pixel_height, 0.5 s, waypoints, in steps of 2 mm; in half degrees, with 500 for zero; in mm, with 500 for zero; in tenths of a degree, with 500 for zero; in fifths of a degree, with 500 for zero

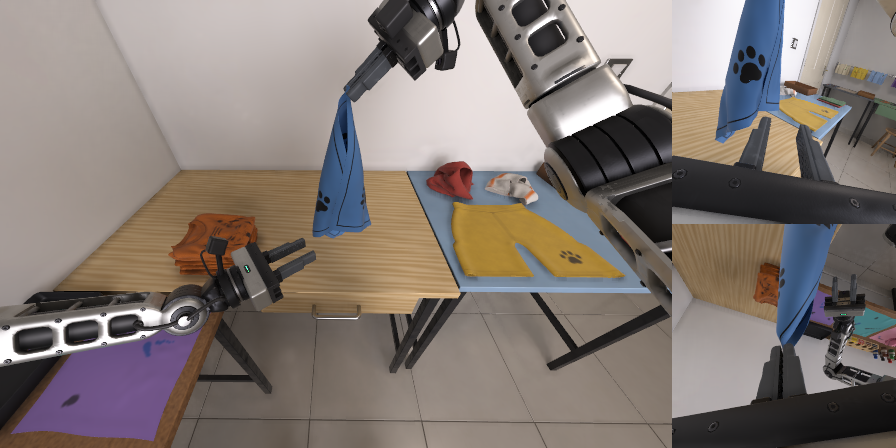R 29 82 418, -71 70 -2, 38 35 -85, 2. L -62 333 291, 82 0 57, 57 0 -82, 31. Base. Head 0 42. Camera 1330, 0 67 74, 100 0 0

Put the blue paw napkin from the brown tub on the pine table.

R355090624500484499498 L306250498500508500500 B500500500 E500500
